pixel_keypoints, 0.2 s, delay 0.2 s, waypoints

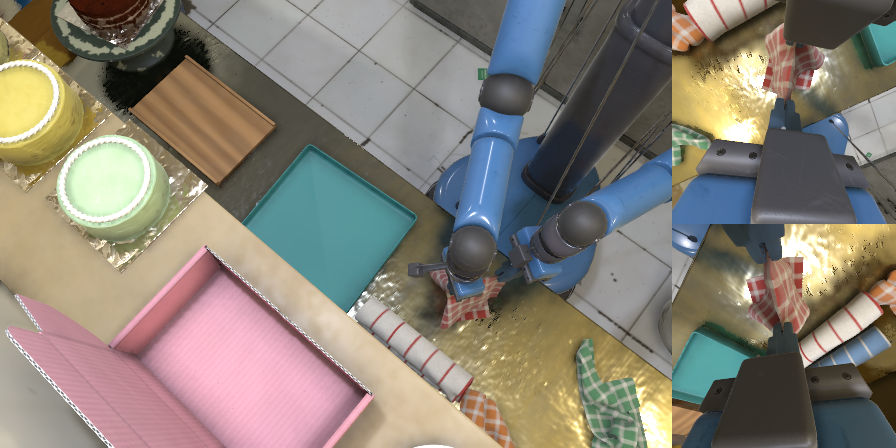R 240 126 1139, 7 39 92, 25 89 -39, 2. L 337 100 1137, -34 45 82, -23 -89 40, 3. Base. Camera 2078, -5 -33 -94

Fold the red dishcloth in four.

R615537493607564492609584488 L698535482658560486659580483 B500500500
